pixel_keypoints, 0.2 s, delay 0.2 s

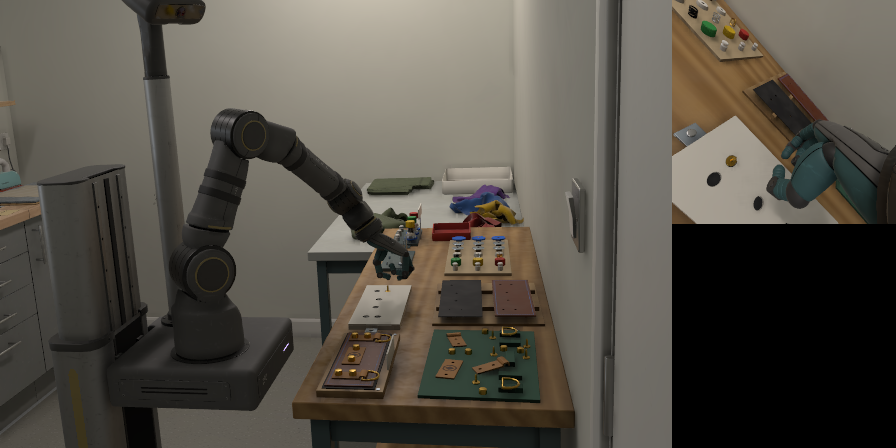R 126 126 1690, 1 97 22, 98 3 -18, 5, tips 15 27 90, 15 52 92, 6 36 62. Base. Camera 546, -6 -97 -22

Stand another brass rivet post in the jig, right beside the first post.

R572518429568602430577603430t500500500i500500500m500500500 B500500500
